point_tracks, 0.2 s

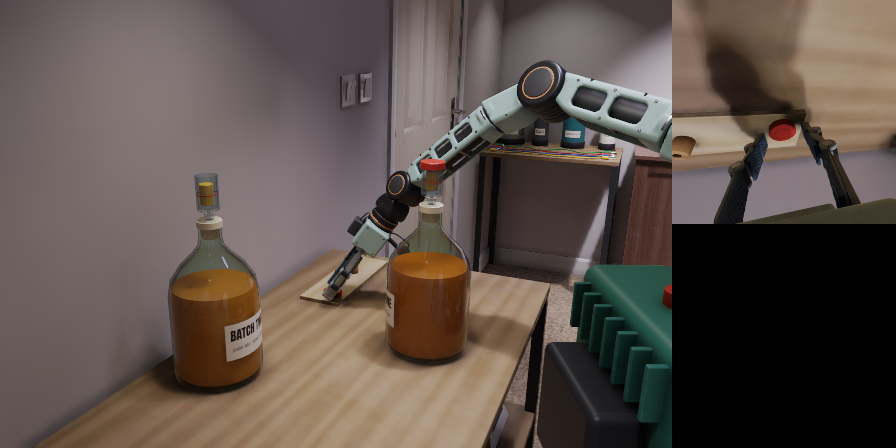R -5 139 1409, -56 77 32, -15 29 -95, 60. Base. Camera 579, -1 -96 -29
0: (362.9, 244.2, 1.370)
1: (335.5, 277.1, 1.447)
2: (330.3, 290.6, 1.371)
base: (0.000, 0.000, 0.000)

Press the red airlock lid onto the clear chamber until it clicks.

0: (362.8, 244.3, 1.370)
1: (334.6, 279.5, 1.433)
2: (331.2, 288.1, 1.384)
